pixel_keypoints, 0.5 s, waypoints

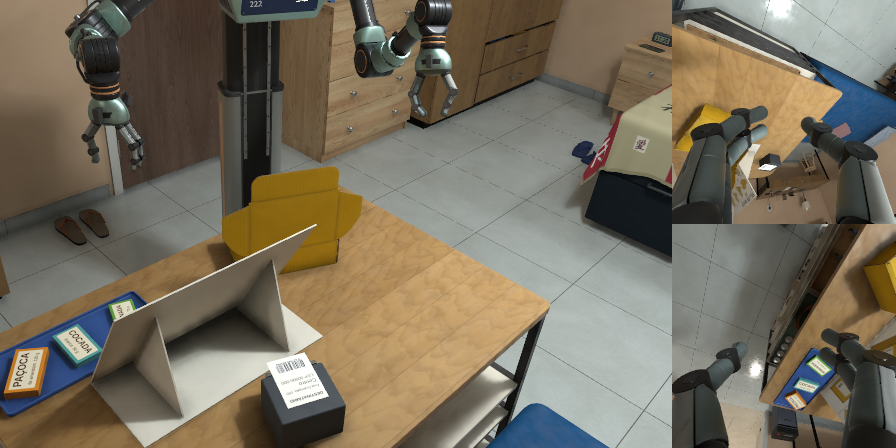R -494 -144 1444, -4 87 50, 97 16 -20, 81, tips 0 -50 146, 12 49 147, -12 48 147. L 240 -281 1603, 2 98 17, 92 5 -40, 37, tips 0 28 146, 12 -26 146, -12 -26 147. Base. Camera 955, 7 -83 -56

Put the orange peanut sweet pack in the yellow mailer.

R272326500258398500301409499t500500500i500500500m500500500 L595256500604329501585330499t500500500i500500500m500499500 B488352631
